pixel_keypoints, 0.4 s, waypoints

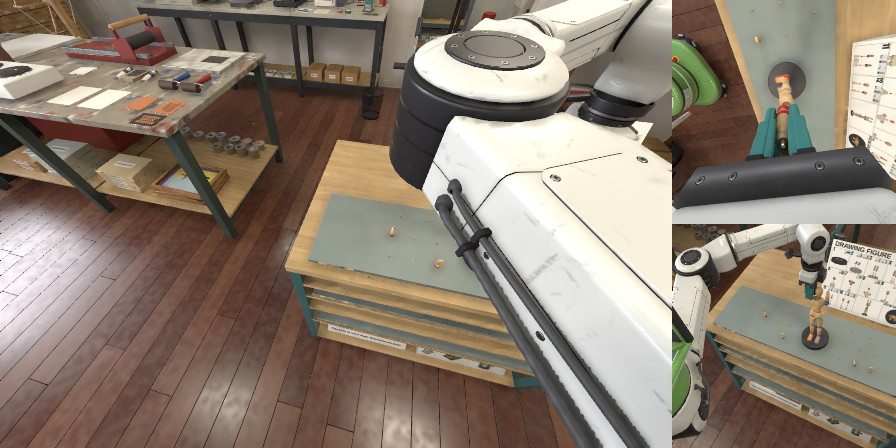R 387 -77 429, 0 63 78, 24 -76 61, 15. Base. Camera 1419, 0 -62 -79

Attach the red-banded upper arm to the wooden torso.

R761345506705443515703433494 B500500500
